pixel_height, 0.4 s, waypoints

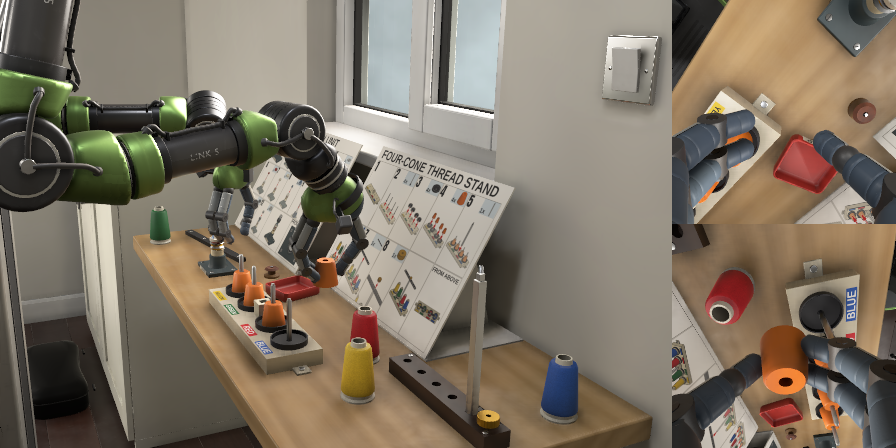R -12 359 1048, -8 97 23, -95 -1 -32, 25, tips 0 -22 145, 12 20 147, -12 20 146. L -190 392 1352, 0 100 0, 50 0 86, 42, tips 0 30 145, 12 -29 146, -12 -29 146. Base. Camera 513, 0 27 96, 100 -1 0

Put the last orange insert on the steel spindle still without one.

R290278132502488501485t500510497i500491497m500493498 L234230121500500500499t500499500i500500500m500500500 B500500500
